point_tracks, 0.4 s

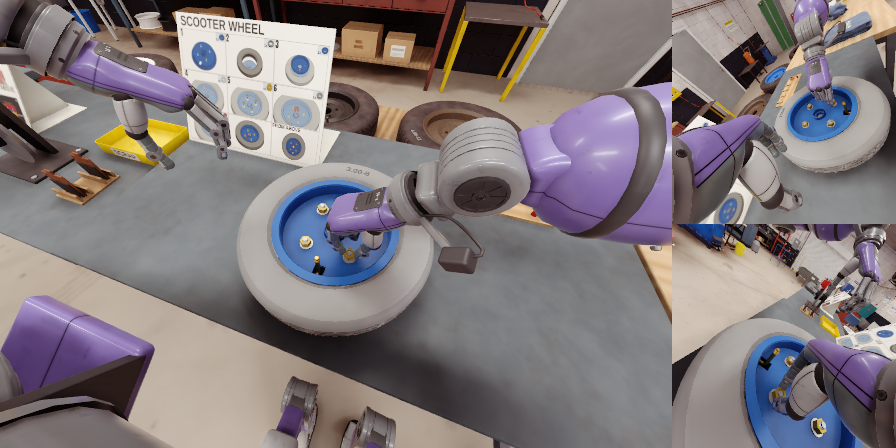R 22 45 376, -3 57 82, -96 -25 14, 5, tips 15 32 124, 16 59 125, 7 45 62, -10 43 55. L -213 -103 336, 0 58 81, -93 29 -21, 60, tips 15 -9 124, 21 -85 125, 4 -84 125, -12 -85 122. Base. Head 19 55. Camera 411, 0 -58 -81
0: (356.1, 203.9, 0.277)
1: (355.6, 251.7, 0.374)
2: (341.3, 247.7, 0.377)
3: (0.015, 0.032, 0.124)
4: (0.016, 0.059, 0.125)
5: (0.007, 0.045, 0.062)
6: (-0.010, 0.043, 0.055)
10: (134.6, 60.5, 0.239)
11: (163.7, 160.3, 0.328)
12: (220.6, 148.1, 0.345)
13: (0.015, -0.009, 0.124)
14: (0.021, -0.085, 0.125)
15: (0.004, -0.084, 0.125)
16: (-0.012, -0.085, 0.122)
base: (0.000, 0.000, 0.000)
head: (0.333, 0.951)

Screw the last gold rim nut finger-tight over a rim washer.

0: (356.5, 205.2, 0.277)
1: (353.4, 253.1, 0.373)
2: (343.2, 247.2, 0.379)
3: (0.016, 0.045, 0.121)
4: (0.018, 0.047, 0.121)
5: (0.007, 0.045, 0.063)
6: (-0.010, 0.042, 0.056)
10: (135.0, 59.8, 0.239)
11: (163.9, 159.8, 0.328)
12: (220.8, 147.6, 0.345)
16: (-0.012, -0.084, 0.122)
